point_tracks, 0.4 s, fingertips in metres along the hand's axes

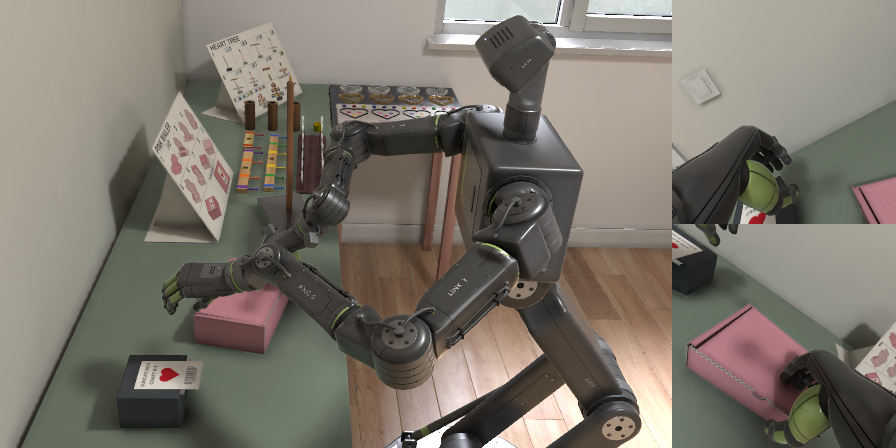R -127 129 1585, -5 87 48, -98 -12 12, 57, tips 15 12 124, 21 82 125, 4 85 125, -13 82 122, -27 84 109. L -281 147 1368, -42 64 64, 90 37 23, 26, tips 15 -26 125, 21 -67 126, 4 -67 125, -13 -68 121, -28 -70 109. Base. Camera 1755, 4 -87 -49
0: (277.9, 234.2, 1.527)
1: (294.3, 283.9, 1.580)
2: (260.3, 279.3, 1.589)
3 thumb: (0.015, 0.012, 0.124)
4 index: (0.021, 0.082, 0.125)
5 middle: (0.004, 0.085, 0.125)
6 ring: (-0.013, 0.082, 0.122)
7 little: (-0.027, 0.084, 0.109)
10: (206.2, 262.1, 1.291)
11: (198.0, 304.8, 1.373)
12: (174.9, 296.4, 1.362)
13 thumb: (0.015, -0.026, 0.125)
14 index: (0.021, -0.067, 0.126)
15 middle: (0.004, -0.067, 0.125)
16 ring: (-0.013, -0.068, 0.121)
17 little: (-0.028, -0.070, 0.109)
base: (0.000, 0.000, 0.000)

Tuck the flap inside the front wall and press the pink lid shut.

0: (277.9, 236.9, 1.530)
1: (294.9, 286.3, 1.583)
2: (260.8, 281.9, 1.593)
3 thumb: (0.015, 0.011, 0.124)
5 middle: (0.005, 0.085, 0.126)
7 little: (-0.027, 0.083, 0.109)
10: (237.3, 288.6, 1.249)
11: (214.2, 338.5, 1.307)
12: (190.9, 327.0, 1.292)
13 thumb: (0.015, -0.025, 0.125)
14 index: (0.021, -0.068, 0.126)
16 ring: (-0.013, -0.069, 0.121)
